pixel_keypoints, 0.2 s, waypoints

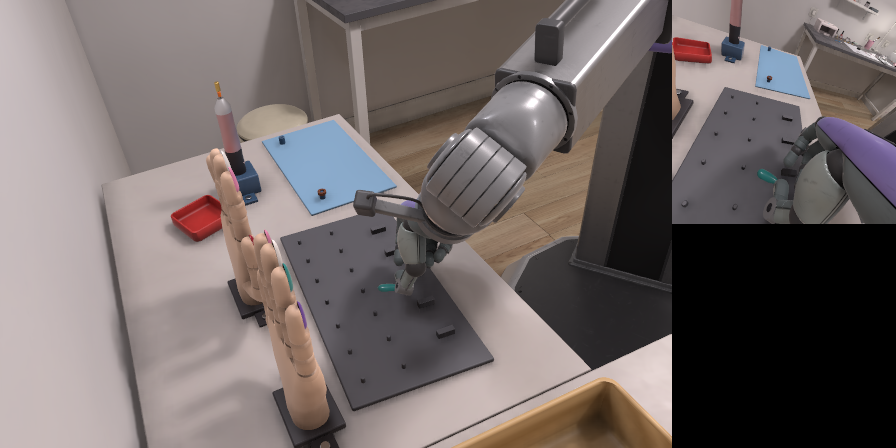R 77 62 703, -17 82 55, 5 -55 84, 4, tips 17 30 104, 18 63 104, 7 36 85, -8 31 77, -18 32 69. Base. Camera 1312, -11 -78 -61

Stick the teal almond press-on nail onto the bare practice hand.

R587448500563583503562568497t500502500i500501500m500500502r499500501l500500502 B500500500
